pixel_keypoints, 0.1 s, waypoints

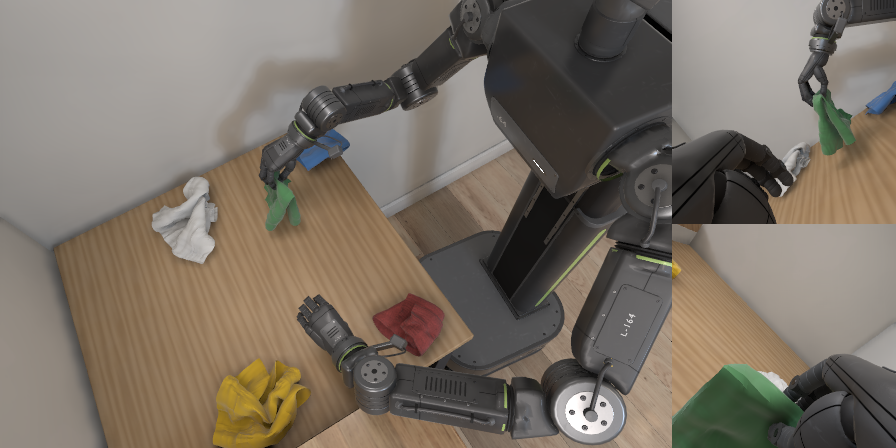R -129 -94 1026, -16 54 82, -86 33 -38, 0, tips 13 39 101, 20 50 105, 3 51 106, -11 45 103, -23 46 92. L -23 172 885, -20 2 98, 60 79 11, 39, tips 12 -14 105, 18 -65 106, 3 -65 106, -11 -66 102, -23 -68 92. Base. Camera 1802, -9 -48 -87

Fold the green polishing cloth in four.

R468375530467427527459431527t505527483i497480491m500489495r500500500l500501500 L501650500496647499479616500t500498500i500500500r500500500l500500500 B500500500
